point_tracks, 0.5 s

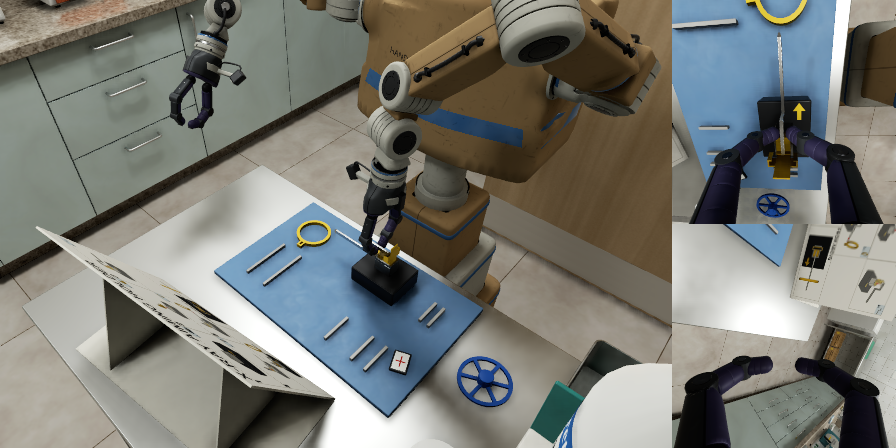R -296 -190 1001, -33 94 10, -27 0 -96, 22, tips 0 -20 130, 0 19 131. L 78 38 933, -4 76 65, 68 -45 58, 6, tips 0 10 145, 0 -13 146. Base. Camera 768, 0 -73 -69
0: (203.1, 67.3, 0.990)
1: (190.1, 128.2, 1.022)
2: (178.2, 124.3, 0.981)
3: (0.000, -0.020, 0.130)
4: (0.000, 0.019, 0.131)
10: (384.8, 191.2, 0.855)
11: (382.3, 240.1, 0.941)
12: (373.2, 246.9, 0.926)
13: (0.000, 0.010, 0.145)
14: (0.000, -0.013, 0.146)
base: (0.000, 0.000, 0.000)

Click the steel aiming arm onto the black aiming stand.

0: (203.1, 67.2, 0.990)
1: (190.2, 128.1, 1.022)
2: (178.2, 124.2, 0.981)
3: (0.000, -0.019, 0.130)
10: (385.4, 187.7, 0.848)
11: (383.7, 236.6, 0.935)
12: (372.6, 245.0, 0.917)
13: (0.000, 0.014, 0.145)
14: (0.000, -0.014, 0.146)
